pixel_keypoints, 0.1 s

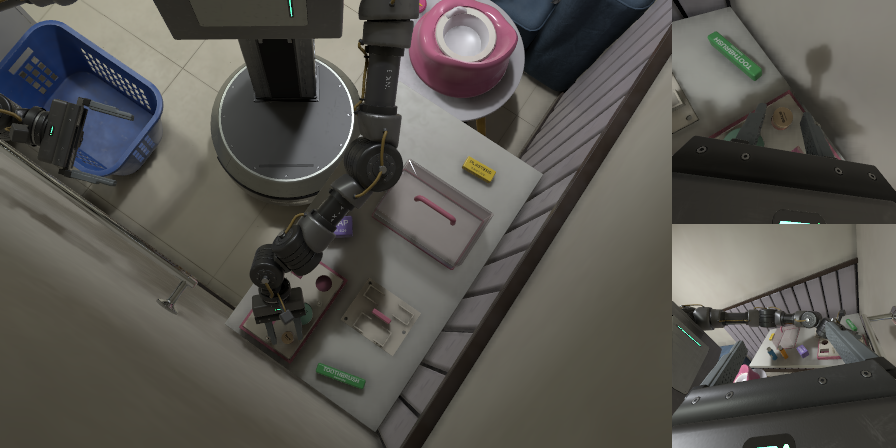R -388 -133 1050, 96 26 9, -26 96 1, 110. L -114 257 1358, 13 81 57, -98 18 -3, 49. Base. Camera 1445, 1 -17 -99

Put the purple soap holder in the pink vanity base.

R215359500 L442593479435655481465649481 B500500500
